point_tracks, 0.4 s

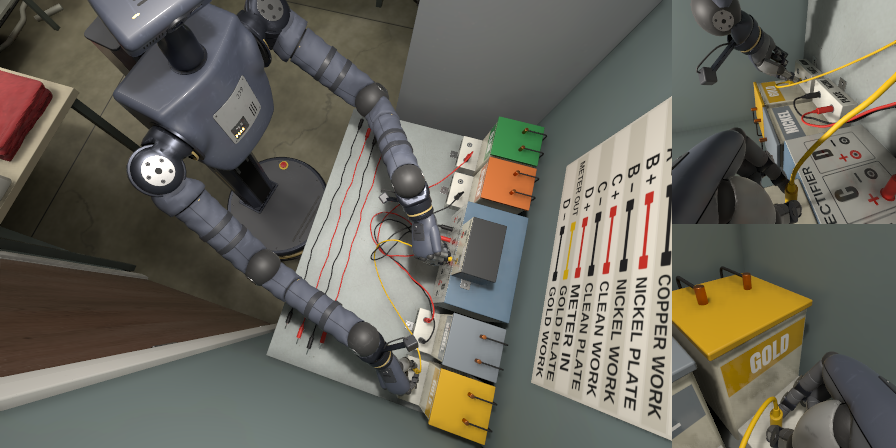R 204 382 826, 60 15 79, 13 95 -29, 1, tips 15 36 125, 16 58 126, 6 45 63, -10 43 56, -22 42 51. L 268 80 788, 78 41 48, 34 -91 23, 1, tips 15 -37 124, 16 -59 125, 7 -45 63, -10 -43 56, -22 -41 51. Base. Camera 975, -5 -26 -97
0: (392.2, 380.9, 0.732)
1: (412.6, 365.7, 0.829)
2: (414.2, 374.2, 0.823)
3: (0.015, 0.036, 0.125)
4: (0.016, 0.058, 0.126)
5: (0.006, 0.045, 0.063)
6: (-0.010, 0.043, 0.056)
7: (-0.022, 0.042, 0.051)
10: (411.0, 236.4, 0.731)
11: (444.1, 251.2, 0.790)
12: (441.9, 259.0, 0.786)
13: (0.015, -0.037, 0.124)
14: (0.016, -0.059, 0.125)
15: (0.007, -0.045, 0.063)
16: (-0.010, -0.043, 0.056)
17: (-0.022, -0.041, 0.051)
base: (0.000, 0.000, 0.000)

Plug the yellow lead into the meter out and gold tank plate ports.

0: (392.0, 380.5, 0.737)
1: (412.2, 365.5, 0.834)
2: (413.8, 373.7, 0.828)
3: (0.017, 0.050, 0.120)
4: (0.018, 0.045, 0.121)
6: (-0.010, 0.043, 0.055)
7: (-0.021, 0.041, 0.051)
10: (412.8, 237.1, 0.730)
11: (445.8, 251.9, 0.790)
12: (443.7, 259.6, 0.785)
13: (0.016, -0.050, 0.120)
14: (0.018, -0.046, 0.121)
17: (-0.021, -0.041, 0.052)
